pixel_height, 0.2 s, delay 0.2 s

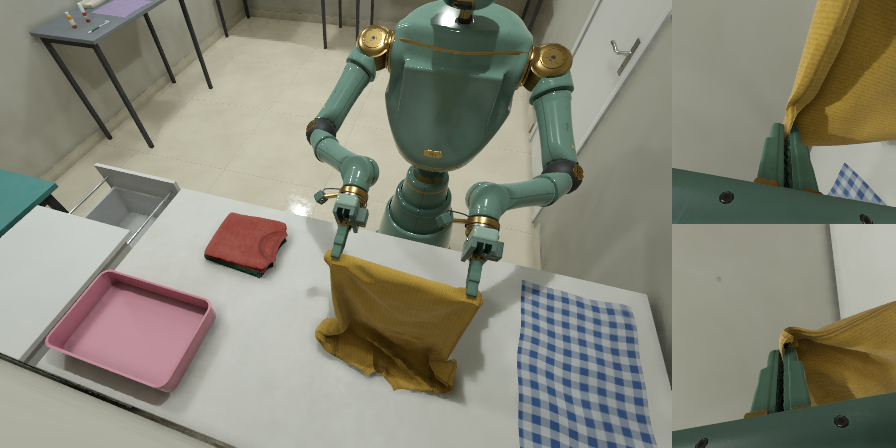R -19 635 426, -28 31 -91, 11 95 29, 3. L 252 639 331, -30 32 -90, 11 95 30, 3. Base. Camera 964, -3 78 63, 100 3 0

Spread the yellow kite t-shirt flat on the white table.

R342248285506500497498 L466282281507500498499 B500500500
